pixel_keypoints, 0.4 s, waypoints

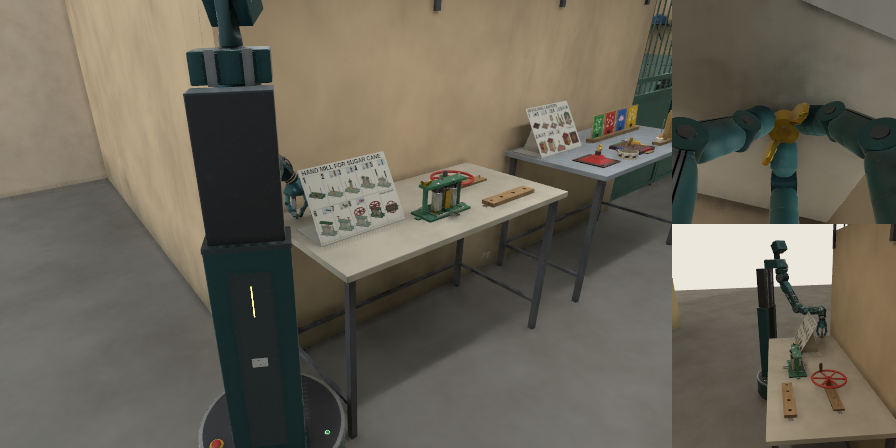R -166 -41 1949, 3 91 41, -91 20 -37, 14, tips 0 -16 152, 14 8 152, -12 7 151. Base. Camera 797, -3 -91 -41

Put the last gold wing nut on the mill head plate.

R446448477450488477445490479t500515492i485488490m512492493 B500500500
